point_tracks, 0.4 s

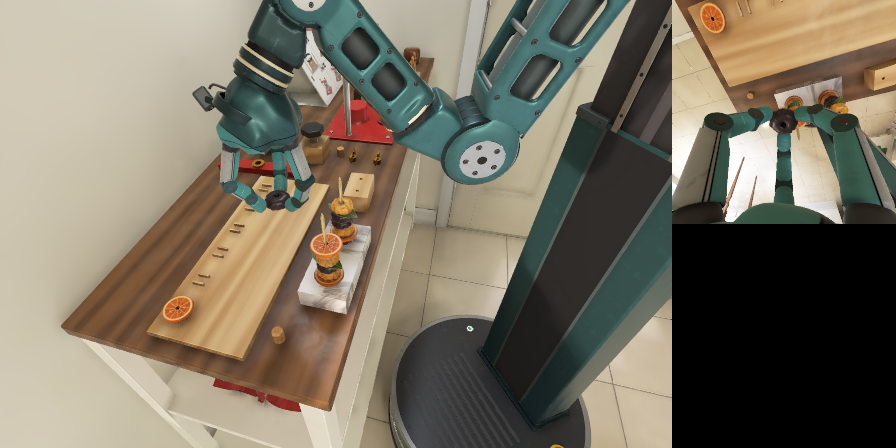R -79 -38 506, 6 73 68, 89 -36 29, 30, tips 0 -25 152, 20 12 152, -20 11 152. Base. Camera 1356, -7 -73 -69
0: (258.0, 112.3, 0.424)
1: (258.6, 201.1, 0.498)
2: (293.4, 188.6, 0.513)
3: (0.000, -0.025, 0.152)
4: (0.020, 0.012, 0.152)
5: (-0.020, 0.011, 0.152)
base: (0.000, 0.000, 0.000)

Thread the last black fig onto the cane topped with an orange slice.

0: (292.8, 112.2, 0.419)
1: (293.3, 200.0, 0.496)
2: (317.5, 191.1, 0.506)
3: (0.000, -0.018, 0.150)
4: (0.011, 0.006, 0.148)
5: (-0.011, 0.006, 0.149)
